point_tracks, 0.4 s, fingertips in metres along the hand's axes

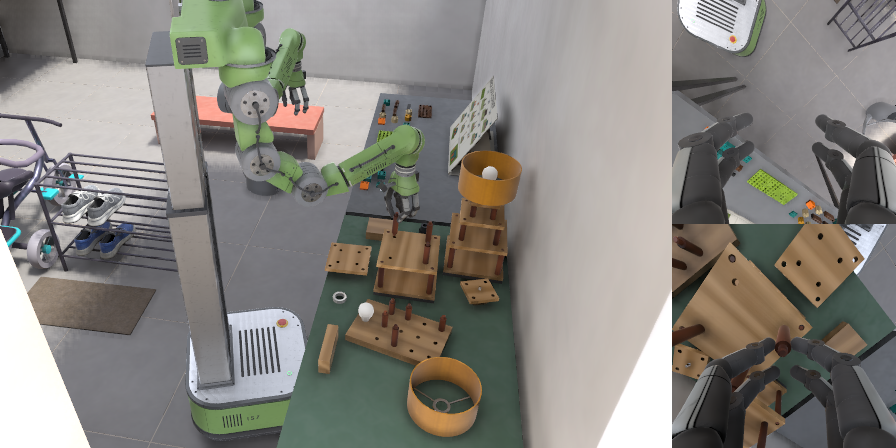R 197 -30 1781, -1 81 59, -56 -49 66, 16, tips 18 -16 147, 18 15 147, -18 14 146, -18 -13 146. L -158 -450 2240, -1 81 59, -53 -51 68, 69, tips 18 43 147, 18 -43 147, -18 -43 146, -18 43 147. Base. Camera 1228, 1 -81 -59
0: (403.0, 179.6, 1.710)
1: (403.5, 215.9, 1.769)
2: (396.1, 210.3, 1.793)
3 thumb: (0.018, -0.016, 0.147)
4 index: (0.018, 0.015, 0.147)
5 middle: (-0.018, 0.014, 0.146)
6 ring: (-0.018, -0.013, 0.146)
10: (292.8, 75.7, 2.169)
11: (288.2, 101.4, 2.270)
12: (299.4, 110.0, 2.210)
13 thumb: (0.018, 0.043, 0.147)
14 index: (0.018, -0.043, 0.147)
15 middle: (-0.018, -0.043, 0.146)
16 ring: (-0.018, 0.043, 0.147)
base: (0.000, 0.000, 0.000)

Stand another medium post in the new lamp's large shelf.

0: (402.6, 184.1, 1.719)
1: (402.9, 219.9, 1.779)
2: (396.1, 214.7, 1.801)
3 thumb: (0.018, -0.015, 0.146)
4 index: (0.018, 0.013, 0.146)
6 ring: (-0.018, -0.012, 0.146)
10: (292.9, 75.7, 2.169)
11: (288.3, 101.3, 2.270)
12: (299.5, 110.0, 2.209)
14 index: (0.018, -0.043, 0.146)
16 ring: (-0.018, 0.042, 0.146)
